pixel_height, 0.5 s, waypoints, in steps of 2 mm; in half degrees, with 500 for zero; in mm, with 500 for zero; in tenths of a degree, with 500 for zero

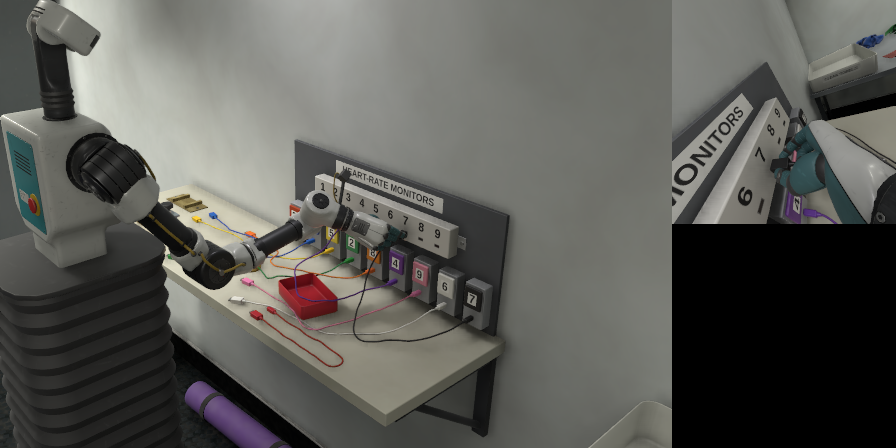R 166 767 1675, 72 44 54, 59 3 -81, 3, tips 12 36 124, 15 63 126, 7 45 63, -10 43 56, -22 41 51. Base. Camera 1829, 0 41 91, 100 -1 0

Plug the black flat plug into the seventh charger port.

R399230533500500500497t507531485i507467484m500500500r500500500l500500500 B500500500
